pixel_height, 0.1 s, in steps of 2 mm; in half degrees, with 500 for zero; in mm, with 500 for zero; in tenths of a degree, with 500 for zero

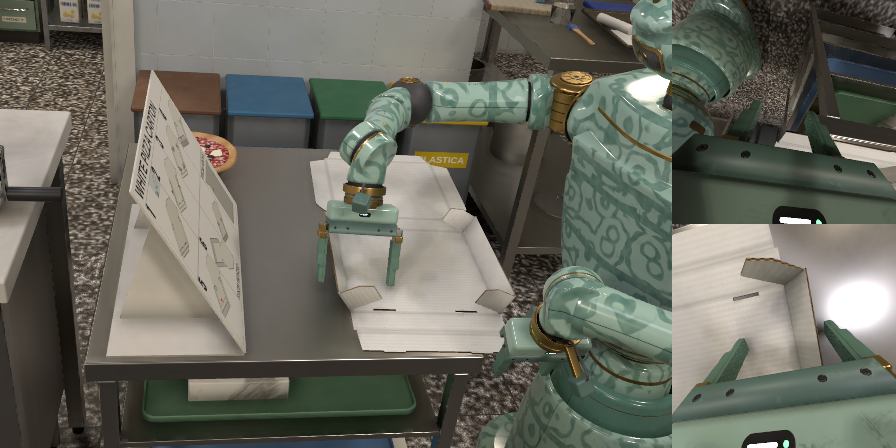R 107 708 1022, 0 93 -37, -99 -4 -11, 106. L 357 734 858, -3 91 42, -99 1 -10, 62. Base. Camera 1578, 5 51 86, 99 -10 0

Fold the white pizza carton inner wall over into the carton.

R356280430501500503497 L518374414500500500500 B500500500
